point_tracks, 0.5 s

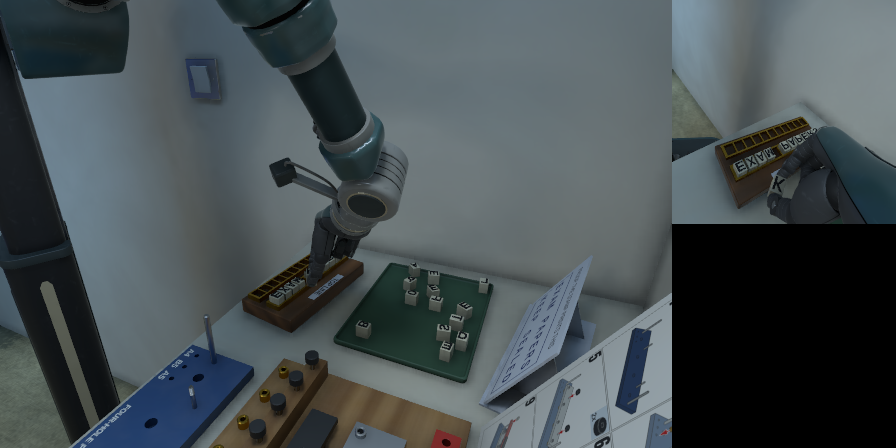R -34 73 654, -30 87 39, -3 -42 91, 7, tips 16 31 124, 16 61 126, 6 44 64, -10 41 57, -22 41 52. Base. Camera 439, -2 -91 -41
0: (336.7, 201.1, 0.608)
1: (312.5, 275.7, 0.642)
2: (312.7, 266.7, 0.666)
3: (0.016, 0.031, 0.124)
4: (0.016, 0.061, 0.126)
5: (0.006, 0.044, 0.064)
6: (-0.010, 0.041, 0.057)
7: (-0.022, 0.041, 0.052)
base: (0.000, 0.000, 0.000)

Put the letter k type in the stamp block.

0: (272.0, 194.6, 0.682)
1: (264.3, 268.3, 0.697)
2: (255.9, 264.5, 0.708)
3: (0.018, 0.043, 0.121)
4: (0.018, 0.048, 0.121)
5: (0.006, 0.045, 0.062)
6: (-0.010, 0.042, 0.056)
7: (-0.022, 0.042, 0.051)
